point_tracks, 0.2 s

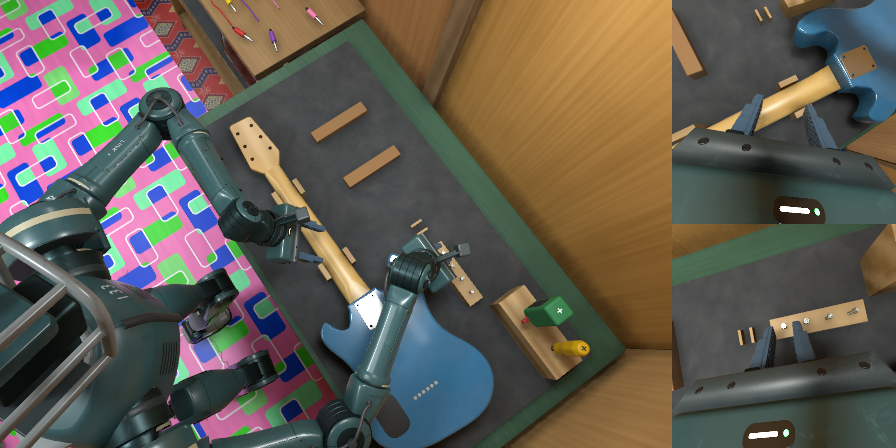R 229 66 1052, 46 -11 88, 56 81 -19, 24. L -40 42 1025, 64 23 73, -7 97 -24, 56. Base. Camera 1128, 0 -24 -97
0: (423.9, 263.4, 0.946)
1: (434.2, 245.1, 1.056)
2: (446.5, 261.8, 1.047)
10: (274.7, 230.4, 0.937)
11: (314.7, 260.7, 1.015)
12: (317.6, 225.5, 1.034)
base: (0.000, 0.000, 0.000)

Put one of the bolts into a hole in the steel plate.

0: (427.4, 261.2, 0.958)
1: (438.0, 242.9, 1.067)
2: (450.2, 259.4, 1.059)
10: (274.8, 230.3, 0.937)
11: (314.7, 260.6, 1.016)
12: (317.7, 225.5, 1.034)
